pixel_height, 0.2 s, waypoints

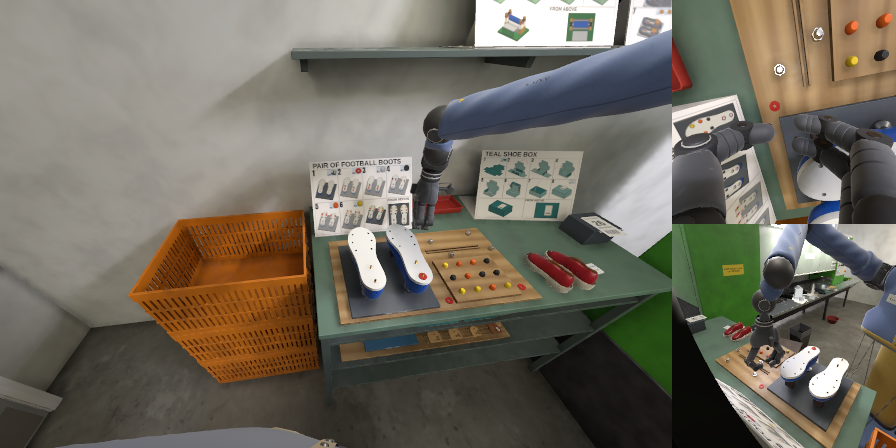R 296 518 637, 0 100 -1, -12 -1 -99, 21, tips 0 -23 159, 15 21 160, -15 20 160. Base. Camera 638, 0 64 77, 100 0 0

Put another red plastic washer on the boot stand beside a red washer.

R413228074501475500501t500501500i500500500m500500500 B500500500
